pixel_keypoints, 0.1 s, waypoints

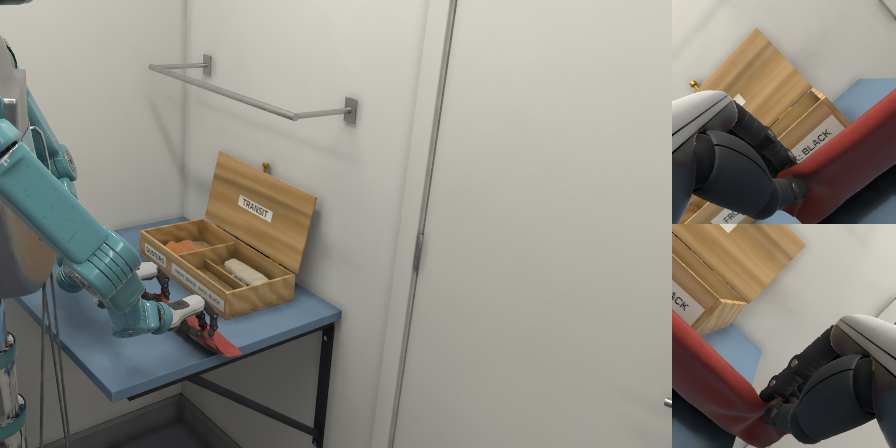R -289 236 1572, 32 66 68, 63 -68 37, 0, tips 12 40 123, 24 49 125, 4 52 126. L -413 176 1697, 36 68 64, -69 65 -31, 0, tips 15 -40 123, 20 -53 125, 4 -51 124. Base. Camera 1675, 9 -93 -36

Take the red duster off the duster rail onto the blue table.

R338621497359676496367663498t505521491i496484493m501491496 L294570497317623497324614497t503479491i500515493m500506497 B500500500
